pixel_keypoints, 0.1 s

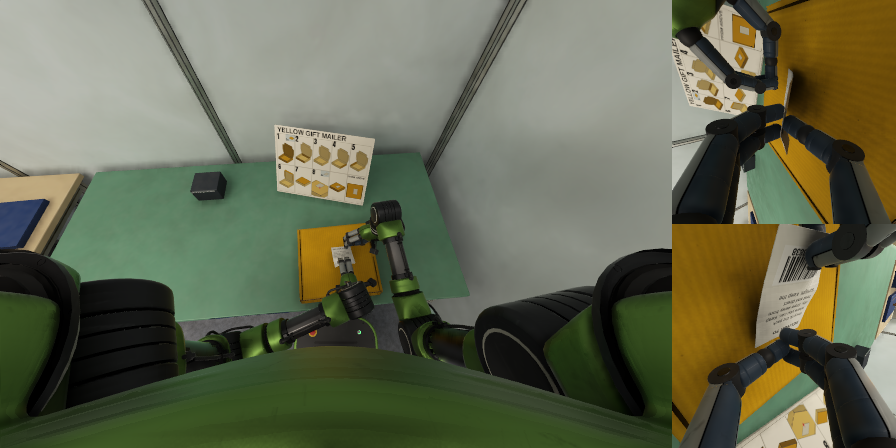R 46 76 852, -69 41 60, -72 -25 -65, 0, tips 0 -3 142, 12 4 146, -12 5 145. L 28 142 793, -13 -49 86, 8 86 50, 0, tips 0 7 143, 12 -7 145, -12 -7 145. Base. Head 0 62. Camera 893, 0 -47 -88

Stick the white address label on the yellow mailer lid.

R536511499t500498501i500500500m500500500 L515594509508563512508553505t500497499i500503499m500503499 B500500500
